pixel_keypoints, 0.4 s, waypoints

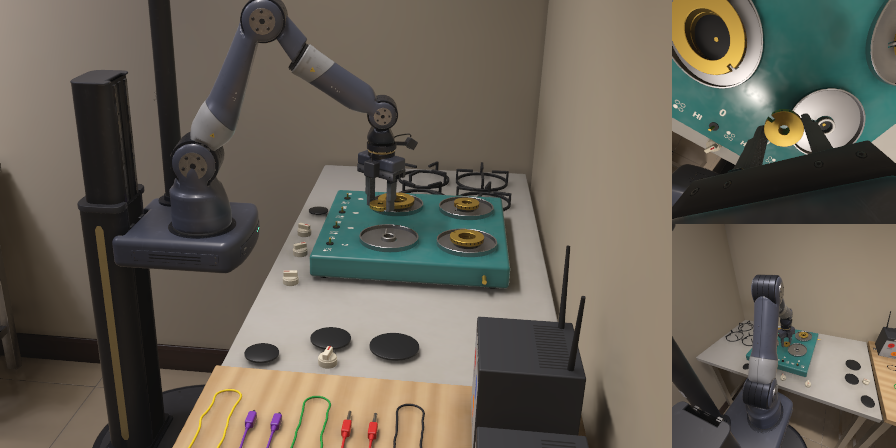R 107 -50 1904, 0 92 39, 73 26 -63, 50. Base. Camera 1650, 0 -92 -38

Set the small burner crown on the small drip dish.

R554405476541475470564480483
